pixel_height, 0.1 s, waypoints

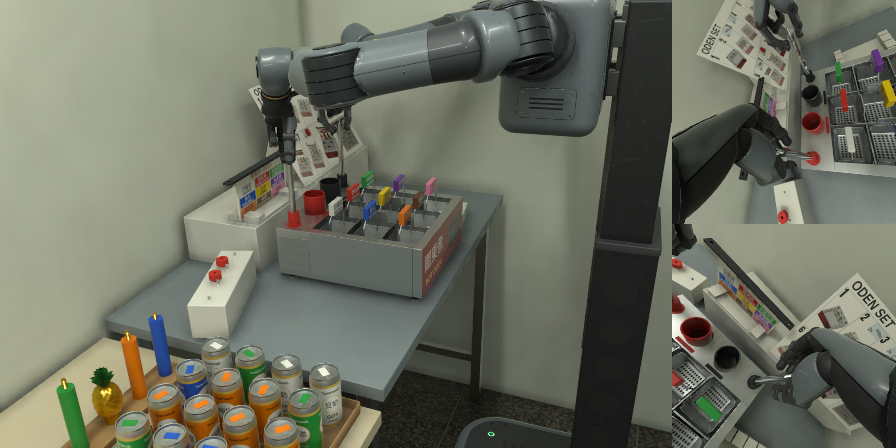R -14 447 1636, 23 97 -6, -93 24 27, 23, tips 17 28 123, 25 66 125, 6 67 125, -13 40 66. L -128 444 1391, 3 97 -23, 12 -23 -97, 23, tips 17 -27 124, 25 -66 124, 6 -67 124, -13 -40 66. Base. Camera 741, -2 40 91, 100 5 0

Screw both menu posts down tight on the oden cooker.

R338125295499430500500t500500500i500500500m500499500r500500501 L288156297500422500499t500501499i500500500m500501500r500500500 B500500500
